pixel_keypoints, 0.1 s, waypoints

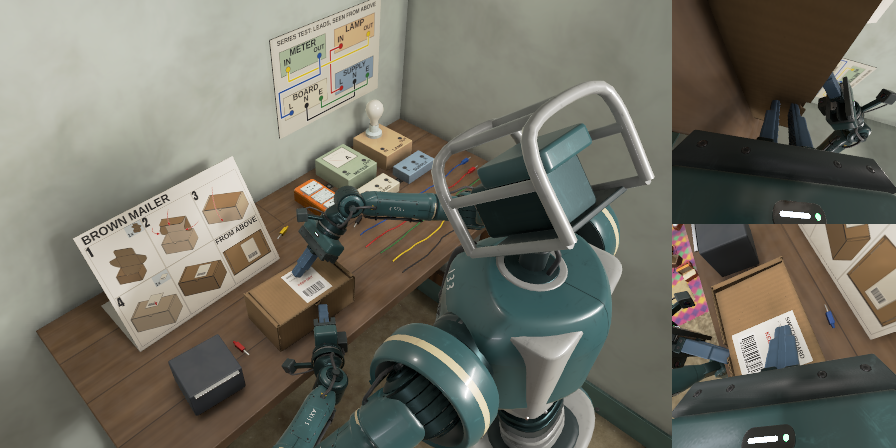R -89 112 1305, -57 78 26, -51 -58 63, 0. L -29 205 1267, -8 -56 82, -4 -82 -56, 13. Base. Camera 1072, -2 -74 -68

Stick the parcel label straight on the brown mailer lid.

R498523488473588487467577490 L490689500486624501487637498 B500501500
